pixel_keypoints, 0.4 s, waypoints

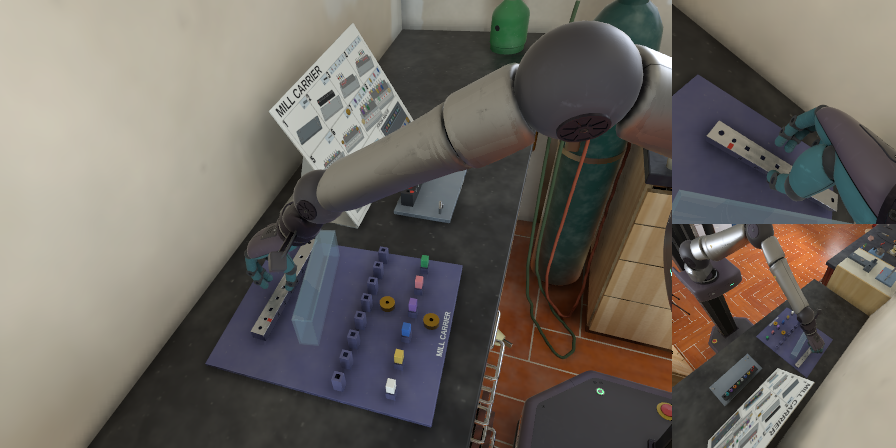R -105 103 822, 13 73 68, -92 -16 35, 31, tips 15 24 125, 23 70 126, 6 70 126, -10 40 66, -22 39 59. Base. Camera 673, -13 -72 -68

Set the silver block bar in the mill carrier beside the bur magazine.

R429533529455604529433596526t500500500i500500500m500500500r500500500l500500500 B500500500
